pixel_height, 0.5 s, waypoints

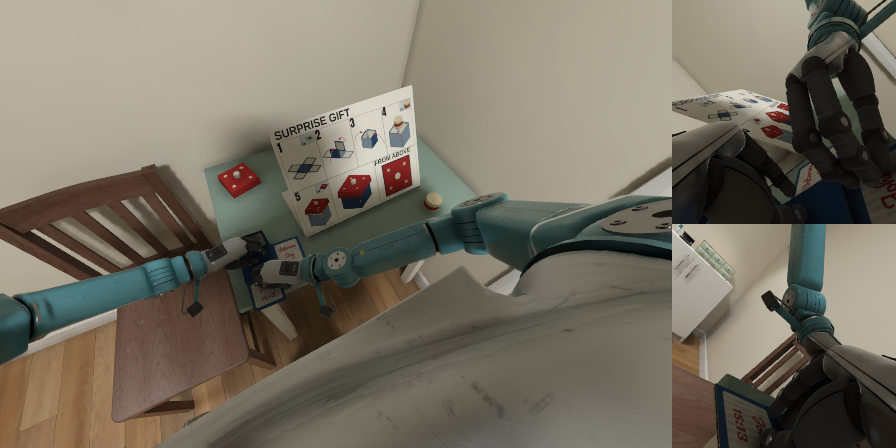R -175 605 216, -50 86 6, -86 -51 9, 12, tips 15 34 123, 21 61 125, 4 61 125. L -206 597 287, 40 86 30, -67 50 -55, 3, tips 15 -34 124, 16 -60 125, 6 -44 74. Base. Camera 627, 0 84 55, 100 0 0

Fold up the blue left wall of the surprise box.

R267284011500500499522t499478503i500500500m500500500 L256253043500500500503t500503501i500499500m500500499
